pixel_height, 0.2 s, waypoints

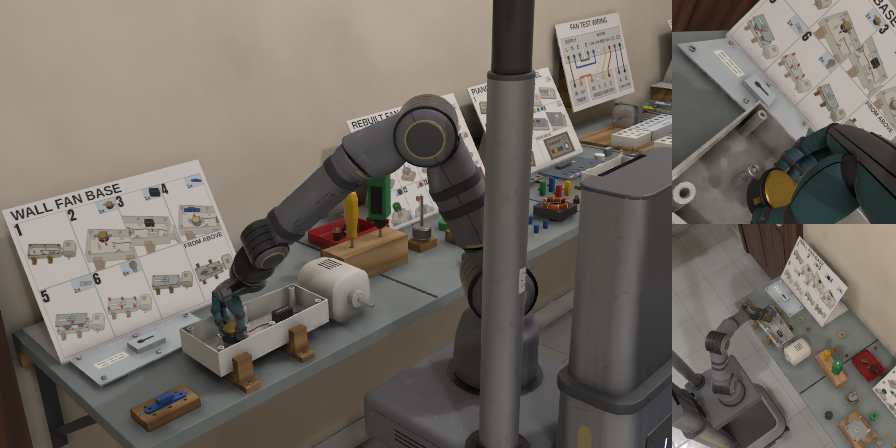R -215 633 1149, -1 100 -1, -66 0 75, 34, tips 13 15 104, 18 61 105, 3 62 105. Base. Camera 703, -2 36 93, 100 5 0

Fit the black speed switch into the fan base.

R231332062500500500485t501511498i500494499m500496499 B500500500
